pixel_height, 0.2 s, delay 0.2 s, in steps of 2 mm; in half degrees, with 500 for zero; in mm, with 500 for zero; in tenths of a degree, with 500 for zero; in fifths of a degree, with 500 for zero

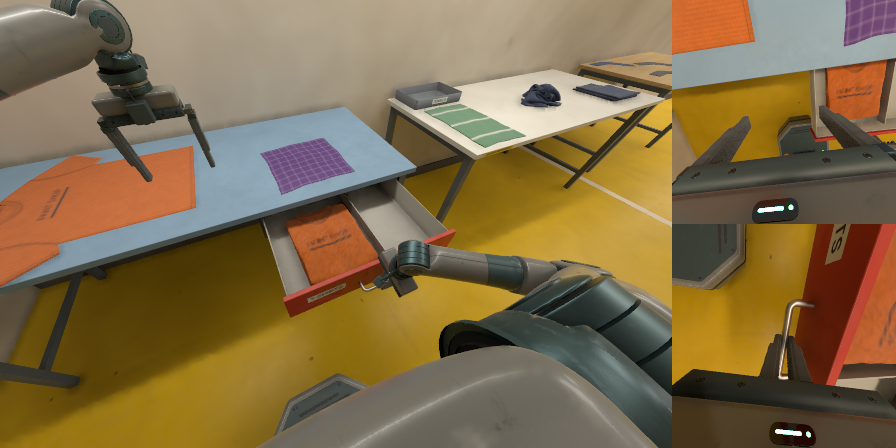R 161 706 357, -10 97 23, -40 -25 88, 12. L -375 313 460, 0 100 0, 91 0 42, 128. Base. Head -25 48. Camera 1410, 0 75 67, 100 0 0

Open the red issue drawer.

R384286352499501500488 L179167549 B500500500
